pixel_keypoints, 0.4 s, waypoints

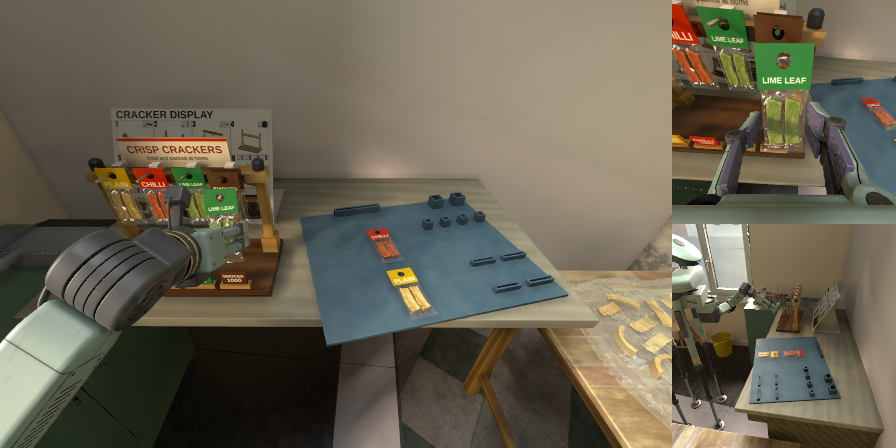R -199 21 503, 0 -12 99, 100 -7 -1, 57. Base. Head -20 36. Camera 491, 0 -81 -59

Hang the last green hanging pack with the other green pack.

R311569585328504533367503533 B500500500 E499500
